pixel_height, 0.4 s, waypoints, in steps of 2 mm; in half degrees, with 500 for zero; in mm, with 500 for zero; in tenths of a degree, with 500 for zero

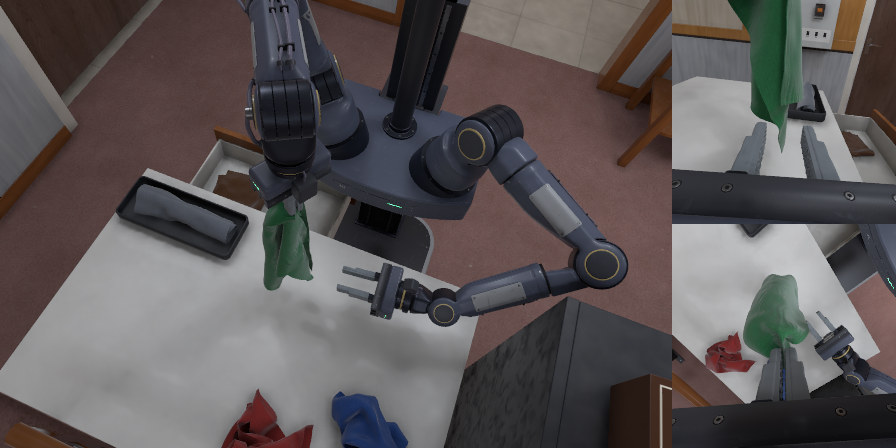R -38 665 388, 0 100 0, 80 0 59, 3. L 66 1002 394, -95 8 30, 30 0 95, 34. Base. Camera 1940, 4 88 47, 100 -5 0

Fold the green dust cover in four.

R292195651500500500497 L342279467500503502500 B500500500
